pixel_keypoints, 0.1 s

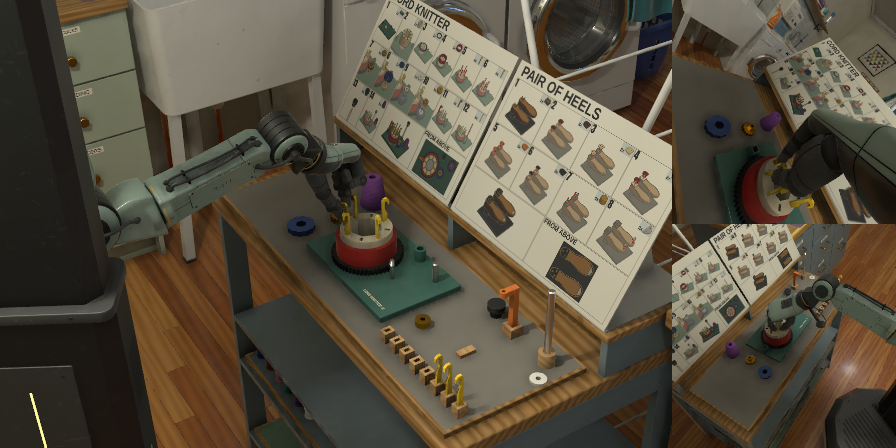R 11 -36 1950, 29 78 55, 41 -62 67, 2, tips 19 41 148, 21 70 150, 8 54 76, -14 51 69. Base. Camera 1202, -5 -83 -56

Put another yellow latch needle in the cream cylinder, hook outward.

R484377495502464496506455495t500499500i500500500m500499508r500497508 B500500500
